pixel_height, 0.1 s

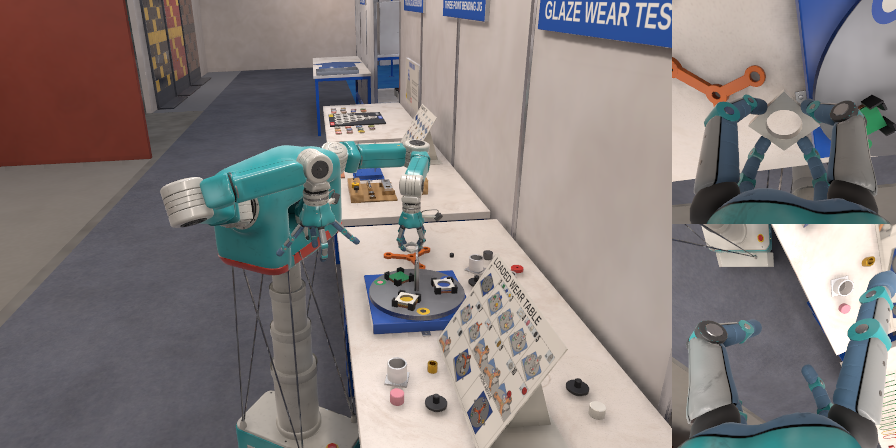R -64 565 1191, 0 100 0, 27 0 -96, 65, tips 0 -39 120, 95 0 110, 0 39 120, -95 0 110. L 221 782 1669, 1 100 1, 58 0 -82, 51, tips 0 33 123, 33 0 122, 0 -32 122, -32 0 122. Base. Camera 897, -2 38 92, 100 4 0

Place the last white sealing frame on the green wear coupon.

R318250333500500500499t500500500i501500499m500500500r498500498 L406254109500503500485t500490497i485500495m500515495r515500495 B500500500
